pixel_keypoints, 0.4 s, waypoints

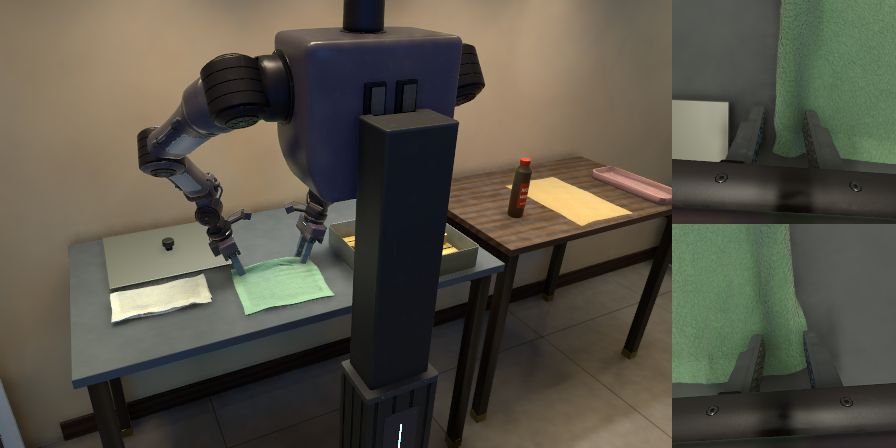R -107 99 1565, -33 90 29, -39 -41 82, 34. L -283 128 1498, 29 79 54, 39 42 -82, 34. Base. Camera 1630, 2 -89 -45

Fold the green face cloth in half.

R479479485470542479461523493 L384501483405559476398540491
